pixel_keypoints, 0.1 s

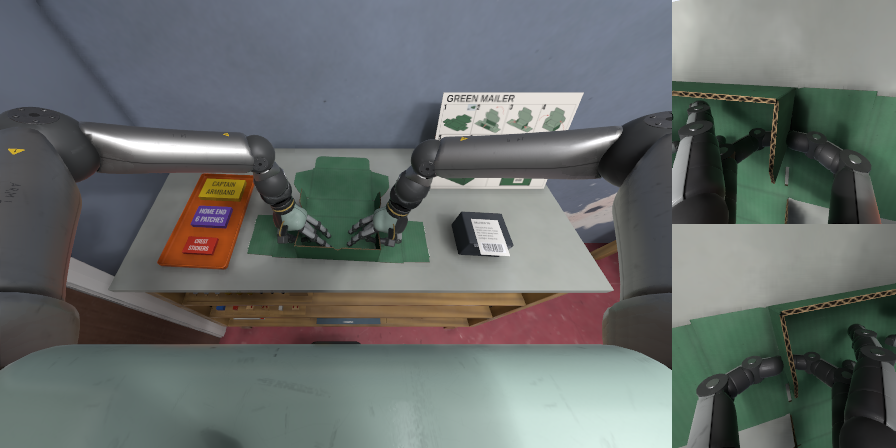R 120 56 713, -23 62 75, -97 -24 -11, 0, tips 0 -10 126, 23 78 145, 0 6 131, -23 78 145. L -103 53 718, 21 66 72, -97 5 24, 0, tips 0 11 128, 23 -87 141, 0 -5 130, -23 -78 145. Base. Head 0 57. Camera 1465, 0 -54 -84

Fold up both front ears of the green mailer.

R555489501540528501534526501t500501500i500500499m500495498r500500500 L452485501462526501468525501t500498499i500499500m500505498r500500500 B500500500
